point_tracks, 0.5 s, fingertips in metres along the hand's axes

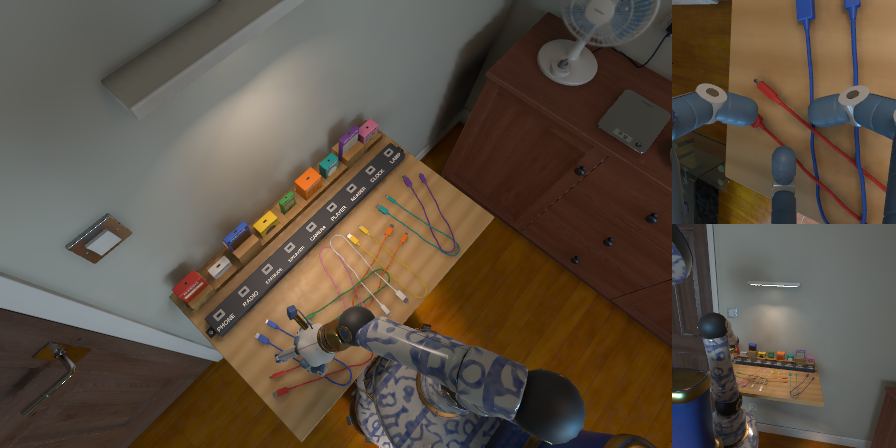R -98 306 930, -55 45 70, 77 -5 64, 37, tips 0 -28 133, 23 13 132, -23 13 132. Base. Camera 1052, 0 -39 -92
0: (319.9, 341.6, 0.846)
1: (282.4, 357.1, 0.912)
2: (303.0, 350.8, 0.948)
3 thumb: (0.000, -0.028, 0.133)
4 index: (0.023, 0.013, 0.132)
5 middle: (-0.023, 0.013, 0.132)
base: (0.000, 0.000, 0.000)

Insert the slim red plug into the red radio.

0: (315.4, 352.1, 0.880)
1: (279.3, 369.2, 0.942)
2: (300.3, 362.7, 0.981)
4 index: (0.025, 0.014, 0.133)
5 middle: (-0.025, 0.014, 0.133)
